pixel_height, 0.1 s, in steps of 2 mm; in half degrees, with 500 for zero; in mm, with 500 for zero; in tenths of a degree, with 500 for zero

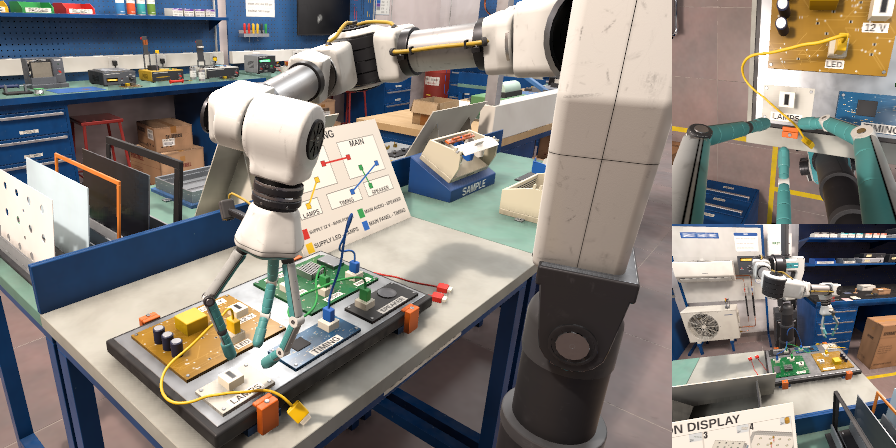R -101 410 577, -16 98 -6, 91 18 37, 41, tips 0 -27 200, 23 14 200, -23 13 200. Base. Camera 1377, 1 37 93, 100 -2 0

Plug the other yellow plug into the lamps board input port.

R269353483506551508499t500501500i500500500m500500500 B500500500
